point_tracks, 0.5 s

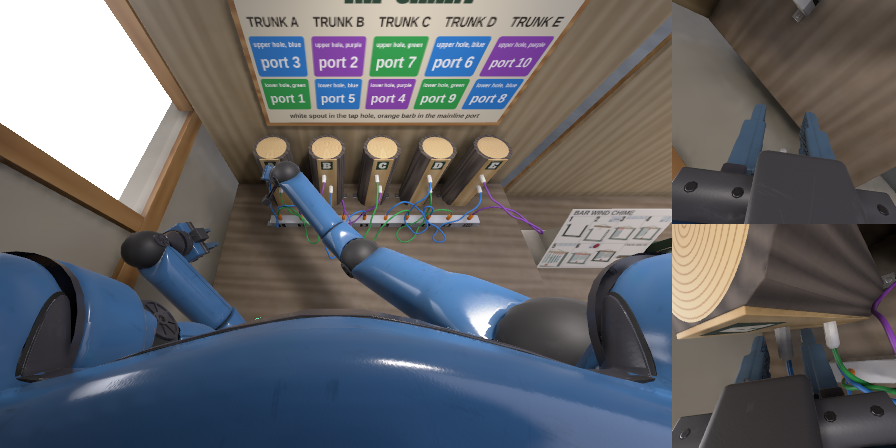R -239 -168 841, -45 -12 89, 85 26 46, 33. L -381 45 673, -1 -3 100, 53 85 3, 36. Base. Head 0 62. Camera 1738, 0 -47 -88
0: (278.0, 175.9, 0.734)
1: (263.8, 175.5, 0.828)
2: (277.8, 180.5, 0.853)
10: (180.4, 242.6, 0.553)
11: (212.6, 245.9, 0.673)
12: (202.4, 230.1, 0.672)
base: (0.000, 0.000, 0.000)
head: (0.000, 1.081)

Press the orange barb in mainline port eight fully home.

0: (281.0, 184.1, 0.678)
1: (265.2, 182.9, 0.772)
2: (281.0, 188.3, 0.798)
10: (180.4, 242.7, 0.552)
11: (212.7, 246.0, 0.673)
12: (202.5, 230.1, 0.672)
